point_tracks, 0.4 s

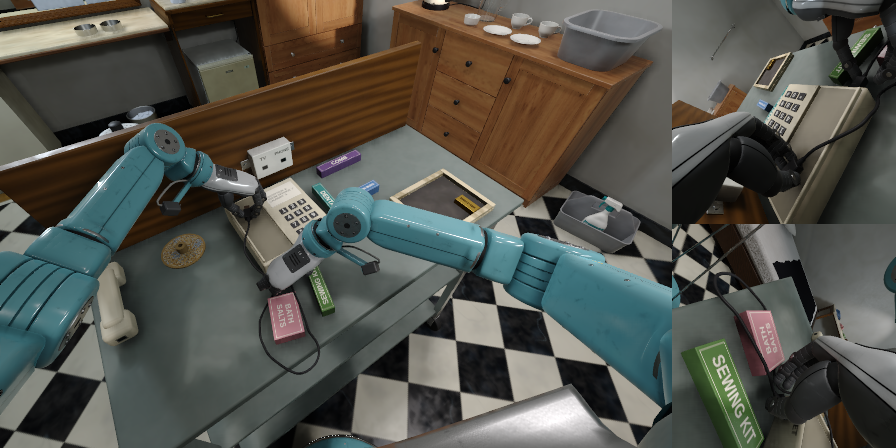R -99 110 595, -23 34 91, -82 44 -37, 20, tips 16 30 124, 23 63 126, 5 68 125. L -195 -27 664, -3 55 84, -95 25 -20, 10, tips 14 -33 125, 23 -58 125, 6 -59 126. Base. Camera 553, 0 -64 -76
0: (291.1, 266.1, 0.486)
1: (293.9, 273.4, 0.603)
2: (276.0, 283.8, 0.588)
3: (0.016, 0.030, 0.124)
4: (0.023, 0.063, 0.126)
5: (0.005, 0.068, 0.125)
10: (233.0, 173.6, 0.563)
11: (239.7, 212.4, 0.661)
12: (253.6, 209.1, 0.667)
13: (0.014, -0.033, 0.125)
14: (0.023, -0.058, 0.125)
15: (0.006, -0.059, 0.126)
base: (0.000, 0.000, 0.000)

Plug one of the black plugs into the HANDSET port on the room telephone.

0: (290.8, 265.8, 0.487)
1: (289.2, 275.8, 0.600)
2: (280.4, 281.0, 0.592)
3: (0.019, 0.044, 0.123)
4: (0.021, 0.052, 0.123)
5: (0.004, 0.074, 0.125)
10: (232.6, 178.5, 0.571)
11: (240.8, 216.0, 0.669)
12: (249.9, 213.9, 0.673)
13: (0.018, -0.056, 0.116)
14: (0.022, -0.047, 0.121)
15: (0.006, -0.049, 0.121)
